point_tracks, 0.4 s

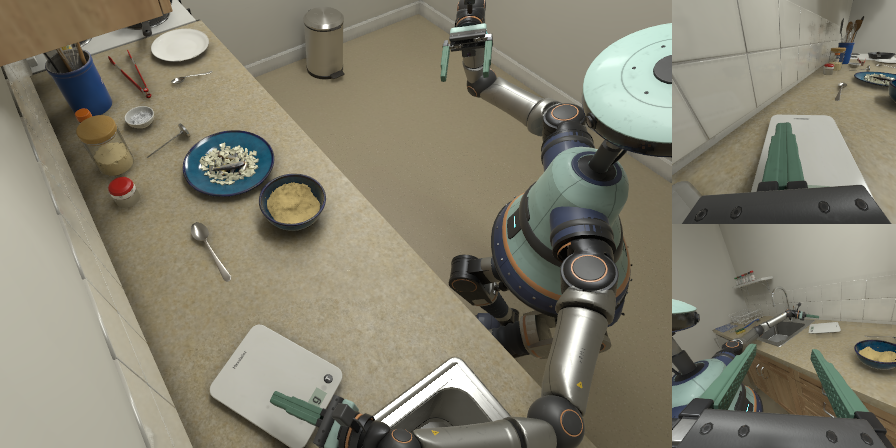R 289 -339 997, -21 87 -45, -92 -2 38, 80. L -101 310 783, -87 -17 47, 41 -77 48, 0. Camera 908, 0 -59 -81
0: (467.3, 36.1, 1.051)
1: (487.0, 69.9, 0.978)
2: (440.9, 74.7, 1.016)
10: (337.1, 425.0, 0.727)
11: (280.7, 393.3, 0.788)
12: (275.3, 404.3, 0.778)

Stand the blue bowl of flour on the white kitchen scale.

0: (467.2, 36.1, 1.051)
1: (487.0, 69.9, 0.978)
2: (440.9, 74.7, 1.016)
10: (303.5, 423.2, 0.726)
11: (244.1, 412.3, 0.779)
12: (241.2, 424.5, 0.768)
